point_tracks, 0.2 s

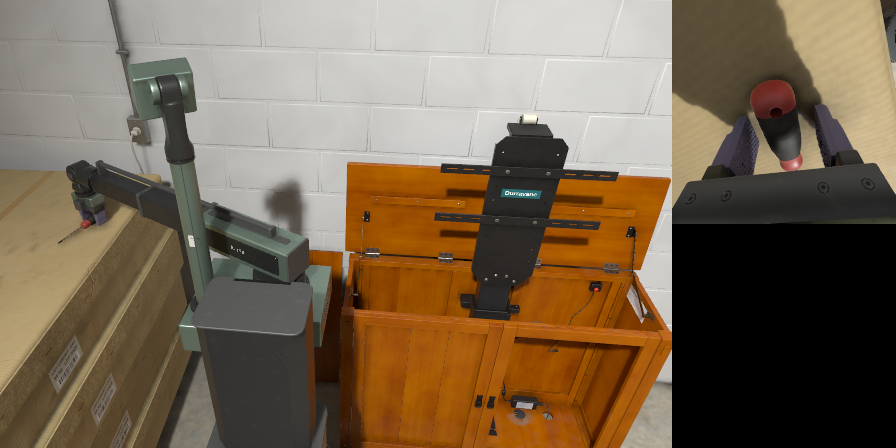R -853 -21 1796, -1 83 56, 90 25 -37, 60. Base. Camera 2097, 0 -83 -55
0: (84.1, 187.6, 1.729)
1: (85.2, 214.4, 1.811)
2: (101.5, 220.0, 1.782)
base: (0.000, 0.000, 0.000)

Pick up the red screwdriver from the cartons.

0: (84.0, 187.4, 1.729)
1: (89.2, 215.5, 1.803)
2: (97.3, 218.3, 1.789)
